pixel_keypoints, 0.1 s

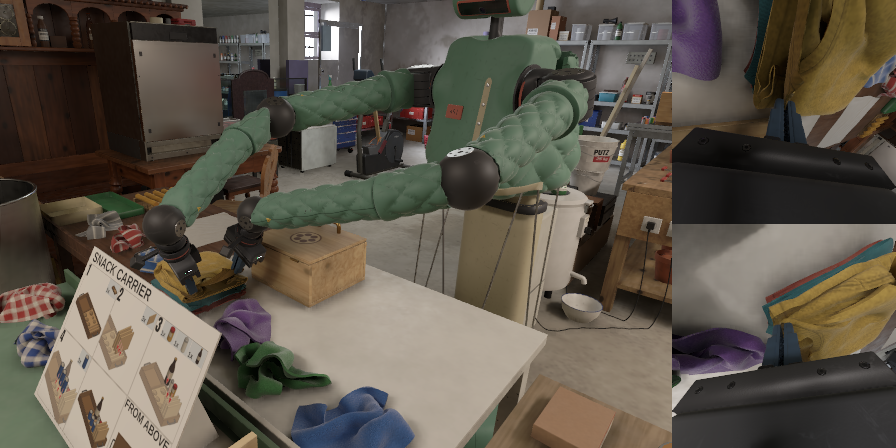R -357 156 1103, 6 74 67, -60 -51 62, 3. L -268 117 1212, -36 68 64, -67 -66 32, 3. Camera 616, 2 -94 -35

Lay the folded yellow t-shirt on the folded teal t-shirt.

R341542500356596502353590498 L411521499397558501404570499
